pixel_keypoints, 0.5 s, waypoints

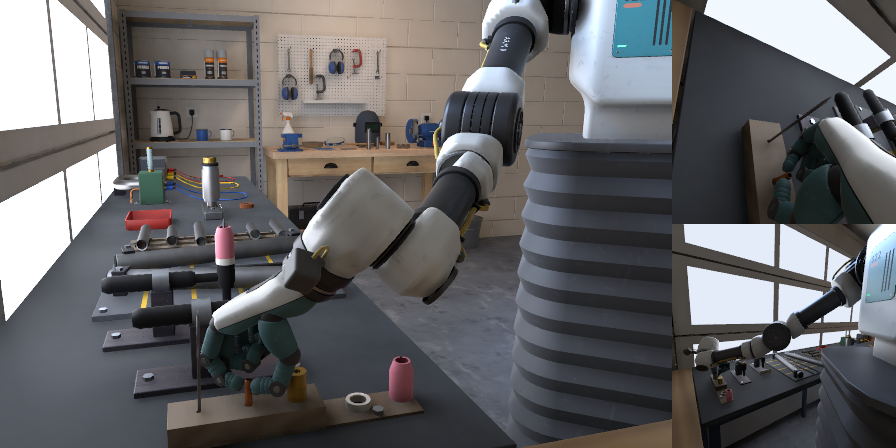R -90 175 556, -5 98 21, -95 -11 28, 1, tips 18 35 105, 19 59 106, 6 43 73, -10 40 65, -21 39 58. Base. Camera 320, 0 -98 -20

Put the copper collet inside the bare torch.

R414589499423759500401752502t500499502i500501502m500500501r500500501l500500501 B500500500
